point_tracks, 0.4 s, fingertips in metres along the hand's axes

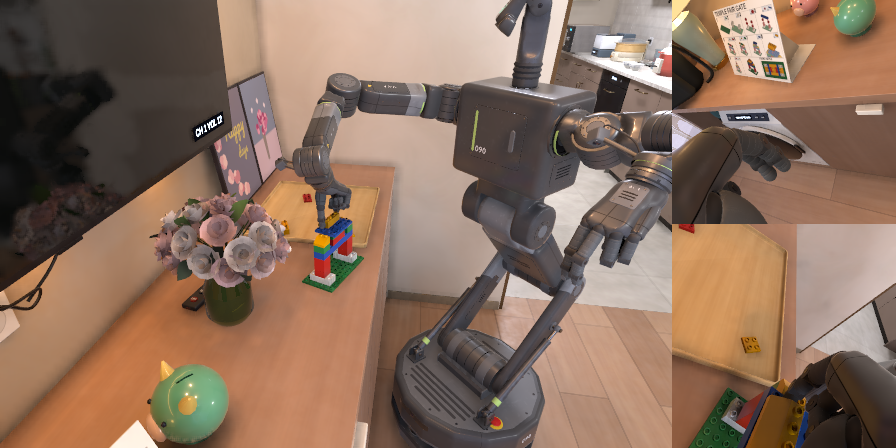R -17 -16 1146, 1 89 45, 48 -40 78, 38, tips 16 11 124, 16 83 125, 7 45 63, -10 42 56, -22 42 51. L 393 64 653, 0 88 48, 84 -26 47, 77, tips 15 0 124, 24 -93 126, 6 -93 125, -10 -40 66, -21 -39 60. Base. Camera 692, 0 -88 -47
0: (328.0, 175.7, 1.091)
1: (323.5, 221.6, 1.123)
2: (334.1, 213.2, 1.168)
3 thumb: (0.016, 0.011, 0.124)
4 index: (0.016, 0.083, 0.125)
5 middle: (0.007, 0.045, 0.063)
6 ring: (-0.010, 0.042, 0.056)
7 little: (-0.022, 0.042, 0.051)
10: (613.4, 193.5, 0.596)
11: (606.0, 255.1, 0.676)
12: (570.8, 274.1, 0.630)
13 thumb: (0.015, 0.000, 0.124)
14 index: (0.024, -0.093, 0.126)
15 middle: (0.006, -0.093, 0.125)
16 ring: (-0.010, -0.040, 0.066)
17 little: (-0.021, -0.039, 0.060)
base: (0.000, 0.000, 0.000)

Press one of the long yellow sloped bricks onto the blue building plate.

0: (327.4, 176.5, 1.091)
1: (324.0, 221.1, 1.129)
2: (331.8, 215.0, 1.162)
3 thumb: (0.018, 0.043, 0.118)
4 index: (0.018, 0.053, 0.119)
7 little: (-0.021, 0.042, 0.052)
10: (613.4, 193.1, 0.596)
11: (606.0, 254.8, 0.676)
12: (570.9, 273.7, 0.630)
16 ring: (-0.010, -0.040, 0.065)
17 little: (-0.021, -0.040, 0.059)
